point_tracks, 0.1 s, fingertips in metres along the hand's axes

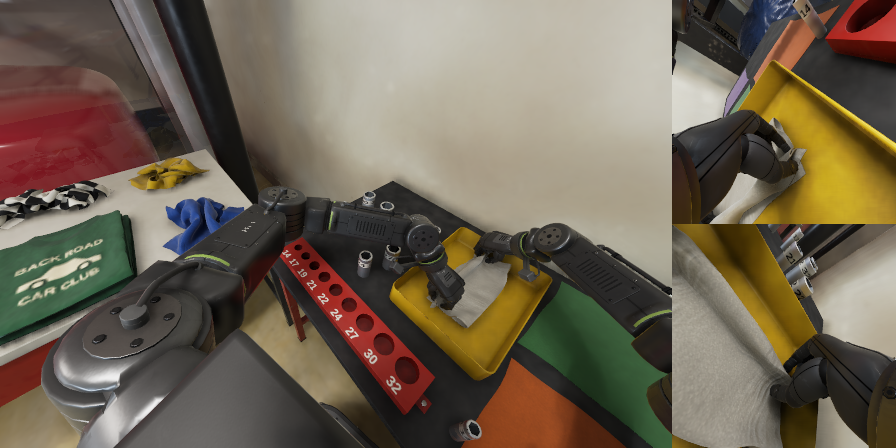R 426 97 647, 20 58 79, -63 -55 56, 4, tips 12 27 104, 13 52 105, 6 36 61, -9 34 53, -18 33 47. L 254 191 553, 14 64 75, -62 -53 57, 4, tips 13 -27 104, 13 -52 105, 5 -37 59, -8 -34 52, -18 -33 49. Base. Head 36 44. Camera 538, 0 -72 -69
0: (498.3, 234.2, 0.552)
1: (486.9, 259.3, 0.640)
2: (478.5, 254.0, 0.653)
3 thumb: (0.012, 0.027, 0.104)
4 index: (0.013, 0.052, 0.105)
5 middle: (0.006, 0.036, 0.061)
6 ring: (-0.009, 0.034, 0.053)
7 little: (-0.018, 0.033, 0.047)
10: (449.5, 278.0, 0.463)
11: (433.5, 296.7, 0.560)
12: (442.3, 304.0, 0.546)
13 thumb: (0.013, -0.027, 0.104)
14 index: (0.013, -0.052, 0.105)
15 middle: (0.005, -0.037, 0.059)
16 ring: (-0.008, -0.034, 0.052)
17 little: (-0.018, -0.033, 0.049)
base: (0.000, 0.000, 0.000)
head: (0.631, 0.762)

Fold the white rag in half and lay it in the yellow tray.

0: (497.3, 234.4, 0.554)
1: (487.2, 260.3, 0.640)
2: (476.8, 253.7, 0.657)
3 thumb: (0.012, 0.022, 0.104)
4 index: (0.012, 0.056, 0.105)
5 middle: (0.006, 0.036, 0.062)
6 ring: (-0.009, 0.034, 0.054)
7 little: (-0.017, 0.033, 0.051)
10: (448.2, 277.4, 0.466)
11: (430.2, 294.3, 0.567)
12: (443.5, 305.3, 0.545)
13 thumb: (0.013, -0.017, 0.105)
14 index: (0.012, -0.062, 0.105)
15 middle: (0.005, -0.037, 0.061)
16 ring: (-0.008, -0.034, 0.054)
